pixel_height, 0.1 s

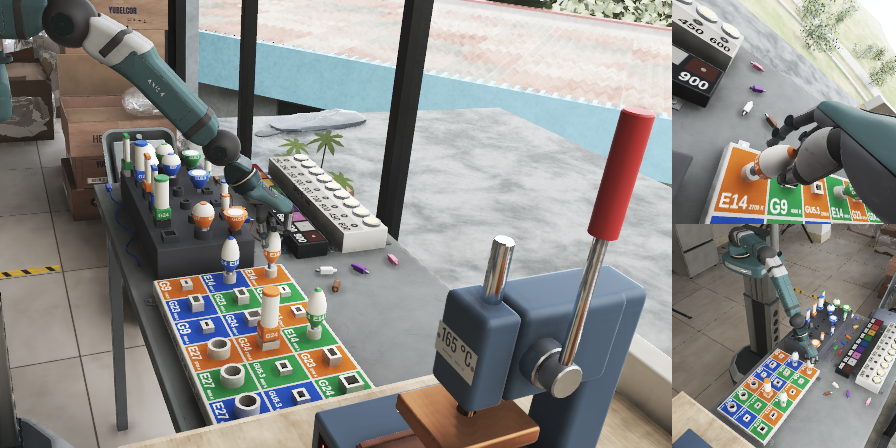R -73 667 1315, 0 100 0, 100 0 5, 5, tips -2 33 124, 32 60 125, 7 44 69. Base. Camera 787, 4 42 90, 100 -10 0

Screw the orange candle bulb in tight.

R272239120500500500495t511507500i493491497m500500500 B500500500
